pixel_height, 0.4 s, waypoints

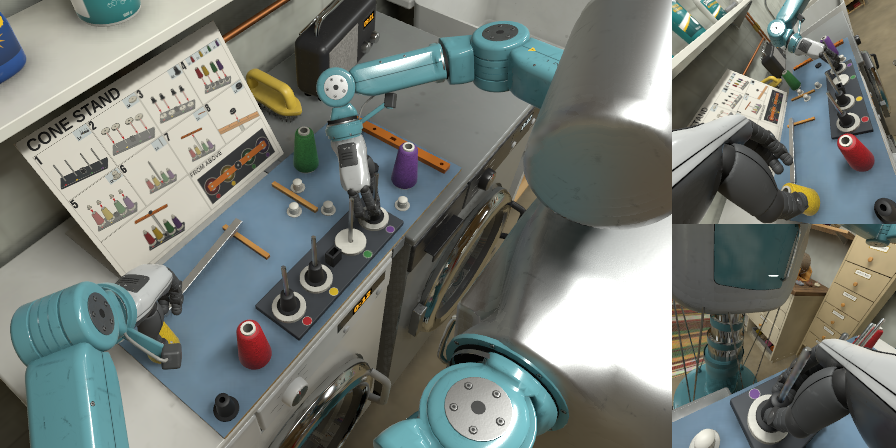R 68 792 653, 37 93 -5, -14 0 -99, 15, tips 15 31 125, 22 62 125, 4 62 125. L -221 646 332, 0 100 0, -6 0 -100, 35, tips 15 -22 124, 21 -72 125, 4 -72 125. Base. Camera 859, 0 79 61, 100 0 0

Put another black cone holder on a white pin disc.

R373203067500500500506t500496500i501503500m500503501 L165323213500500500499t500500500i500500500m500501500 B500500500
